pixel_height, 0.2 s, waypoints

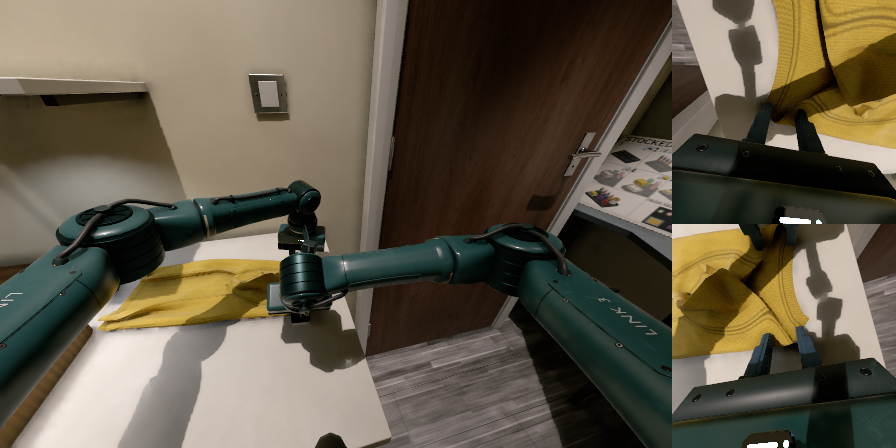R -82 409 324, -17 87 46, 98 10 18, 33. L -93 411 460, -10 99 6, -99 -10 -5, 33. Base. Head -1 31. Camera 428, 0 52 85, 100 0 0

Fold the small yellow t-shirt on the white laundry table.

R297307015499500500500 L301266011500500501501
